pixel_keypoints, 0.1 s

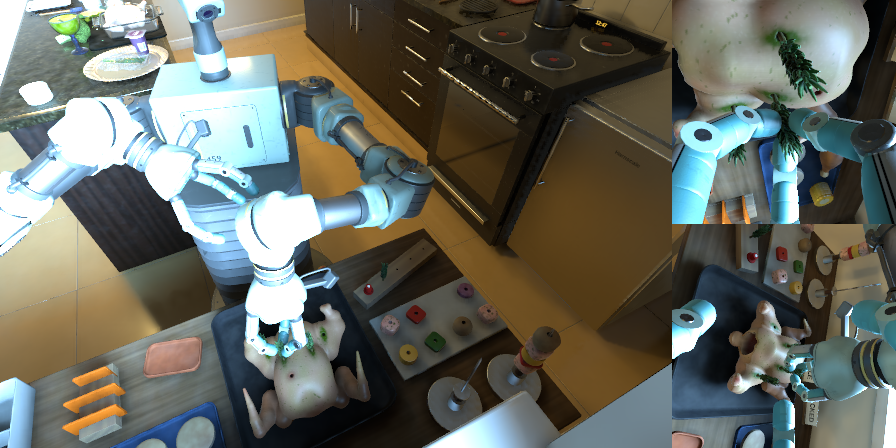R -173 -28 655, 79 52 32, 15 34 -93, 100, tips 0 -58 147, 50 29 147, -50 29 147. L -93 204 641, -1 86 51, 79 32 -52, 9, tips 0 13 146, 9 -5 146, -12 -6 146. Base. Camera 739, -4 -68 -74

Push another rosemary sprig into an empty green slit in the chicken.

R335417499402460503396494495t500499500i500500500m500500500 L443596503453685500439671504t500501500i501499500m499499500 B500500500
